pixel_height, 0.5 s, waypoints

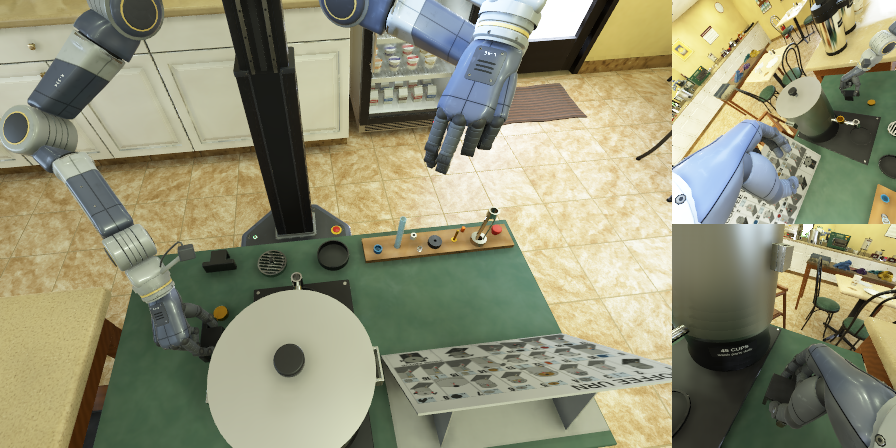R -266 709 233, 42 91 4, 10 -1 -99, 22, tips 15 21 124, 15 71 125, 7 45 63, -10 42 56, -22 42 51. L 146 337 370, 0 100 0, 48 0 88, 36, tips 15 -21 124, 24 -72 126, 6 -72 125, -10 -40 66, -21 -39 60. Base. Camera 807, -1 81 59, 100 2 0

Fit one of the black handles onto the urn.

R195328195501499500485t501516497i502485497m500500500r499501499l500501500 L444149471t500500500i500500500m500500500r500500500l500500500 B500500500
